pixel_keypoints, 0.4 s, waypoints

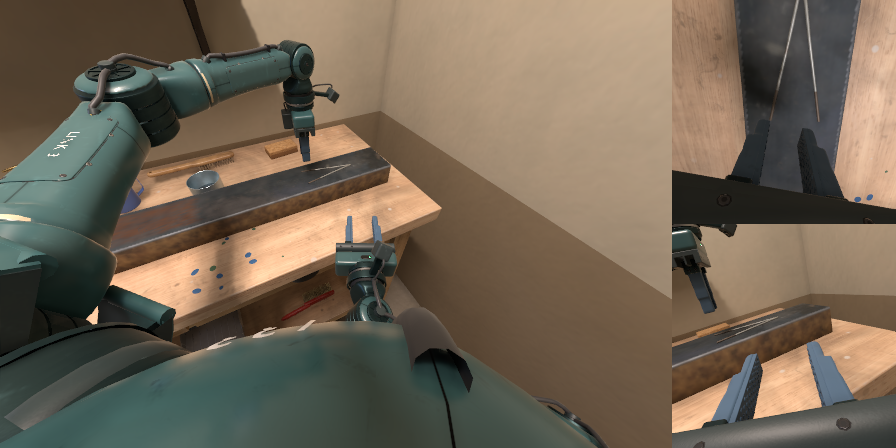R 58 -3 494, 3 -74 67, 100 1 -3, 44. L -84 -193 611, -1 66 75, 24 73 -64, 28. Camera 1341, 0 -67 -75

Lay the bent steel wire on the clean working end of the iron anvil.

R527568499511496499539497499 L461305422470394415465370453
